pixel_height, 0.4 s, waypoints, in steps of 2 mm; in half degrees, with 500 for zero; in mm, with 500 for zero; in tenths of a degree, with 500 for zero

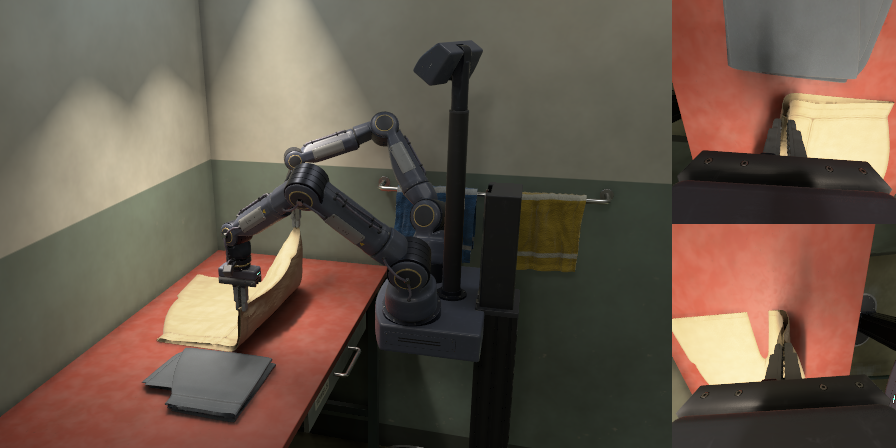R -147 699 2109, -1 100 0, 96 1 -28, 2. L -282 807 1697, -1 100 0, -96 -1 28, 8. Base. Camera 1768, -1 32 95, 100 2 0

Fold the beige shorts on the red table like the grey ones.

R294223534500500499499 L240306480500500499496 B585500499
